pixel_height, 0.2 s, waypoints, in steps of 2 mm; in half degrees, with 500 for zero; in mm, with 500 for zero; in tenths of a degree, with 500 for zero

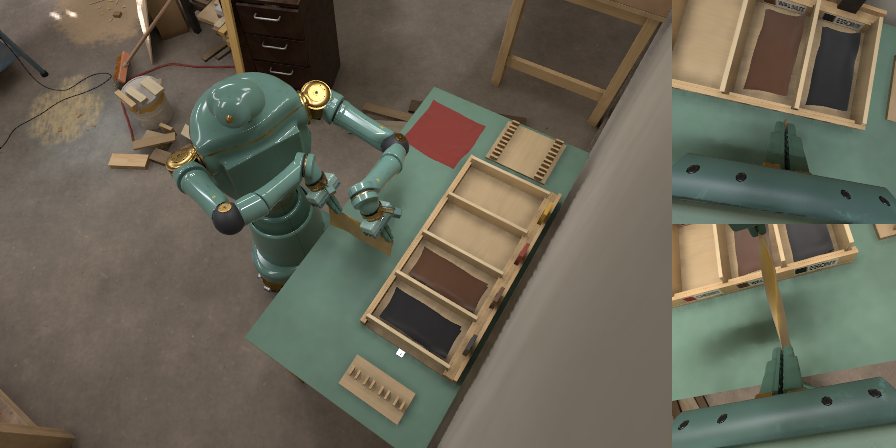R -126 1390 766, 40 87 -28, -57 0 -82, 2. L 37 1391 655, 35 91 -24, -57 0 -82, 2. Base. Camera 2396, -8 89 45, 100 9 0

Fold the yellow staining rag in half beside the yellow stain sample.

R337208504500500500499 L388236504500500500498 B500500500
